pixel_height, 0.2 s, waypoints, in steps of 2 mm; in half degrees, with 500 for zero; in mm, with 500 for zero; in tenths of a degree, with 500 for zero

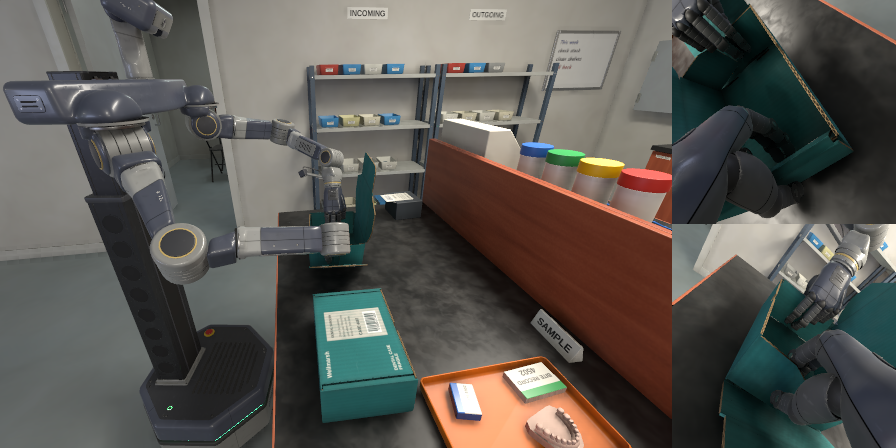R -28 478 753, -1 95 32, -2 -32 95, 0, tips 15 42 124, 24 56 125, 6 55 126, -10 43 56, -22 42 51. L -29 480 977, -1 98 20, -6 -20 98, 29, tips 15 -24 125, 24 -68 125, 6 -68 125, -10 -41 63, -22 -40 56. Base. Camera 1337, -1 44 90, 100 2 0

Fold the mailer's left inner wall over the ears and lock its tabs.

R328257429499500500500t501512496i498491496m499493497r500500500l501499500 L328221435514500502499t500499500i500500500m500500500r500500503l501501502 B500500500
